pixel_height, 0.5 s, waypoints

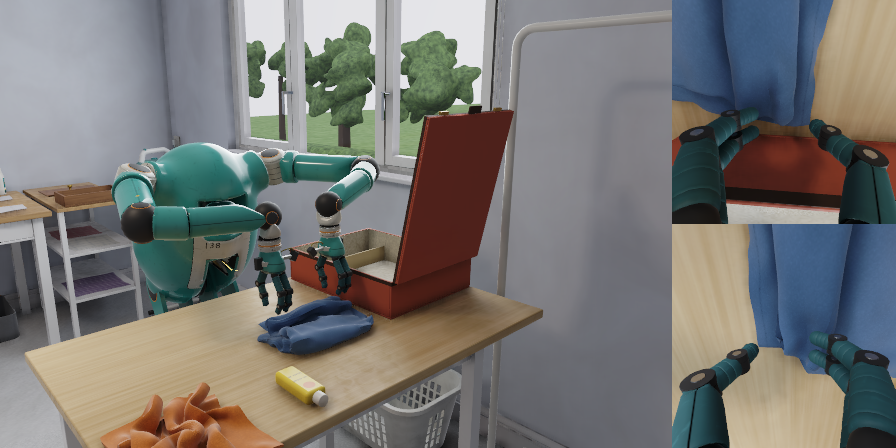R -170 559 1357, 3 100 -3, 66 -4 -75, 56, tips 0 -37 146, 12 36 146, -12 36 146. L -16 559 1485, 4 100 -3, -66 5 75, 56, tips 0 37 145, 12 -36 146, -12 -36 146. Base. Camera 624, 0 25 97, 100 1 0

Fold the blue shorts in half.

R271306051500500500506t500497500i500503500m500503500 L329289049500500500506t500503500i500497500m500497500 B500500500
